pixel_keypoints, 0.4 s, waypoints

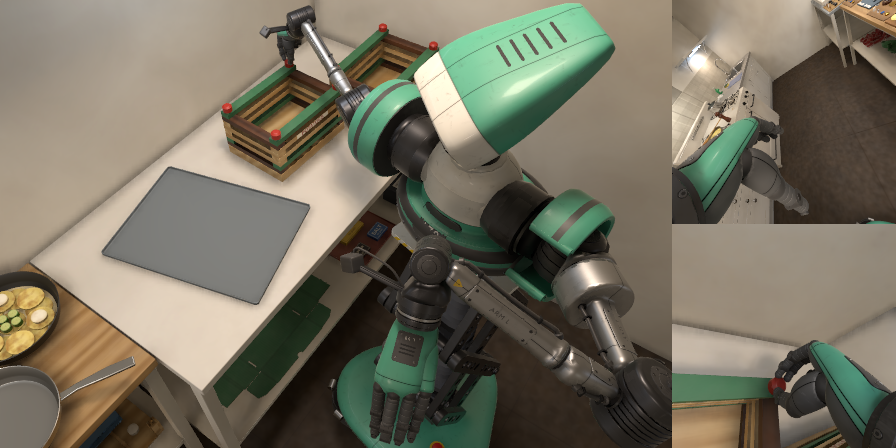R -147 -511 1789, 2 62 78, -41 -71 57, 14, tips 15 34 123, 24 60 125, 6 64 125, -10 41 61, -21 40 55. L 79 242 827, 3 64 77, 33 -73 59, 96, tips 15 12 123, 21 -106 124, 4 -106 125, -13 -107 122, -28 -104 102. Base. Camera 1244, -3 -63 -77

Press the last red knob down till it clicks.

R448203504454258504451252501t500500500r501500499l501500499 L555687502562694502540804502 B500500500
